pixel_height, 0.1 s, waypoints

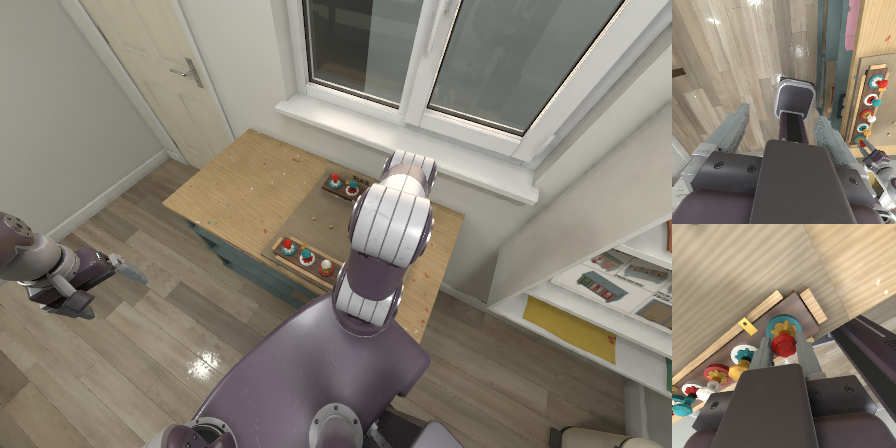R 112 837 280, 0 100 0, 56 0 -83, 34. L -452 510 158, 0 100 0, 73 0 68, 94. Base. Head -43 57. Camera 923, 0 84 54, 100 0 0

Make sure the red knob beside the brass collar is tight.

R368287085500572500490 L113293413 B500500500 E502500
